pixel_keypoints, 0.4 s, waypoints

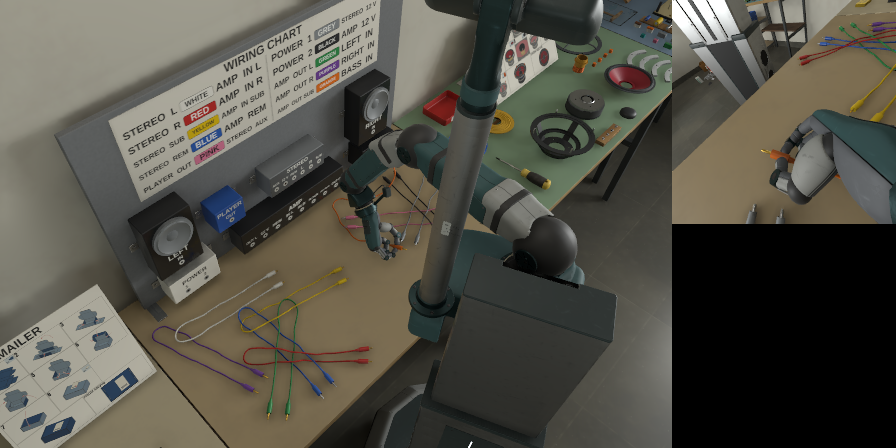R 178 70 1604, 79 41 46, -35 91 -22, 0, tips 17 35 106, 19 56 108, 6 45 63. Base. Camera 1326, 0 -64 -77

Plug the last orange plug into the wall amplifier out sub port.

R520499516557521504552533509t501504498i501495498m500500500 B500500500
